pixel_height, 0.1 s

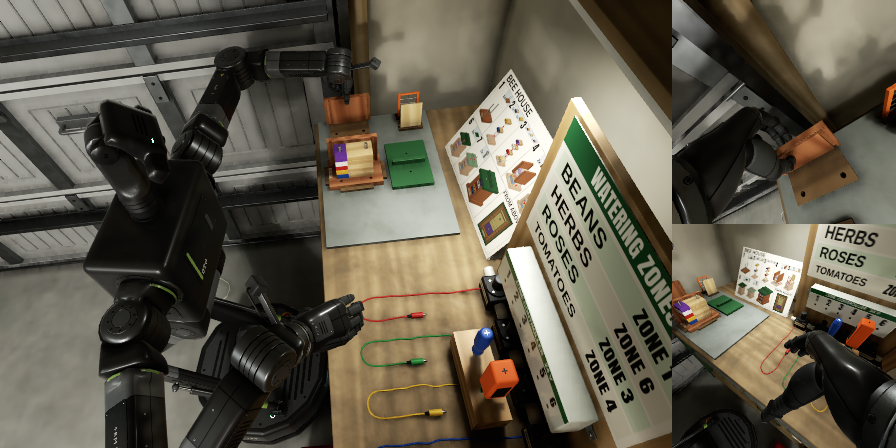R -96 757 336, -16 87 47, 95 0 32, 96, tips 15 -12 123, 21 106 124, 4 106 125, -13 107 122, -28 104 102. L -51 891 1124, 0 100 0, 7 0 -100, 21, tips 15 -29 124, 24 -65 125, 7 -64 125, -10 -40 66, -21 -39 60. Base. Camera 1015, -8 81 58, 100 9 0

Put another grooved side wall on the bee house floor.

R322310257t500500500 L345096124500500500492t500496500i500504500m500506500r500500500l500500500 B500500500
